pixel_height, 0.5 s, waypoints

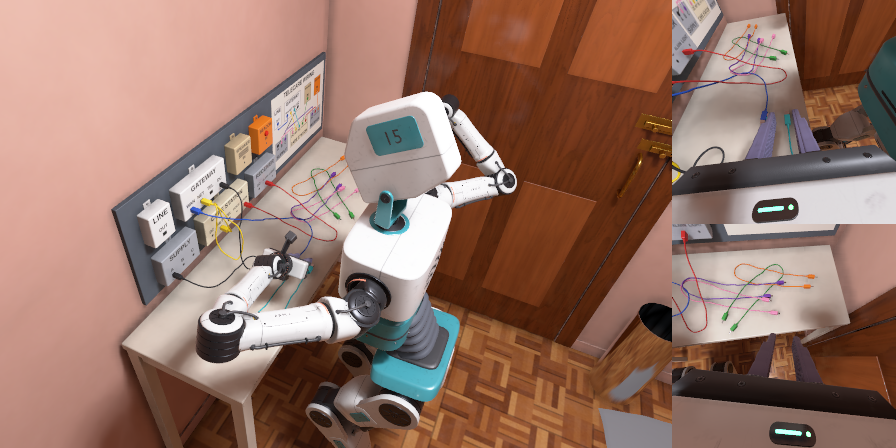R 291 887 1419, -38 87 32, 65 1 76, 31. L -38 1024 997, 31 62 72, 92 1 -40, 31. Base. Camera 1117, 4 66 75, 100 -6 0

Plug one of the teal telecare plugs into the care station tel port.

R401151229 L308262042 B500500500
